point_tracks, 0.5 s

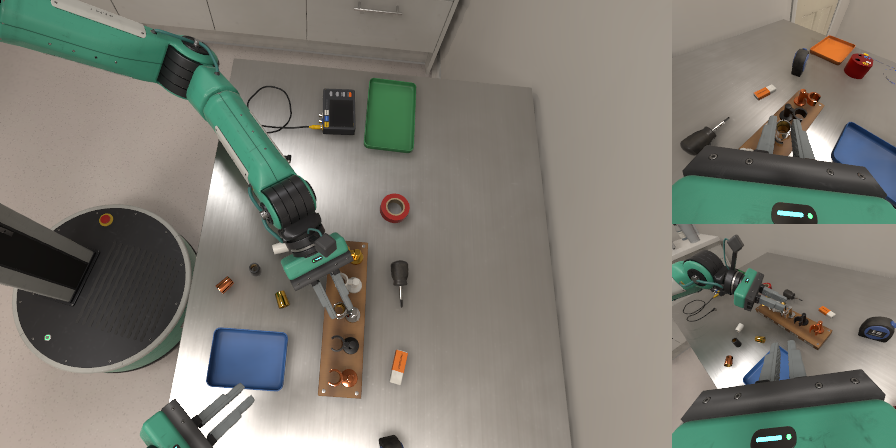R -138 252 585, 59 -37 72, 69 69 -21, 12. L 5 146 718, 40 87 28, -88 45 -15, 22. Camera 820, 6 -33 -94
0: (165.4, 464.0, 0.499)
1: (232.2, 389.0, 0.588)
2: (246.4, 406.3, 0.582)
10: (309.9, 247.5, 0.684)
11: (327.6, 311.2, 0.715)
12: (348.3, 299.9, 0.721)

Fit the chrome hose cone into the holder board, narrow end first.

10: (309.5, 249.0, 0.692)
11: (332.4, 309.1, 0.724)
12: (342.3, 303.7, 0.727)
